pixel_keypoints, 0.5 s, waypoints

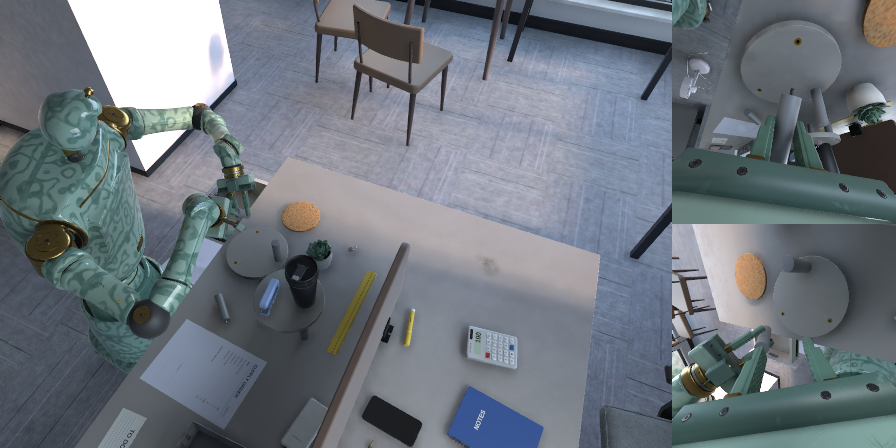R -312 -3 1397, 16 15 98, -16 98 -12, 49. L -302 -36 1512, 17 96 22, 98 -14 -15, 24. Base. Camera 2053, -1 -62 -78

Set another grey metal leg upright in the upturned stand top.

R374488495391477495391512496 L396444477408499478402499476 B500500500
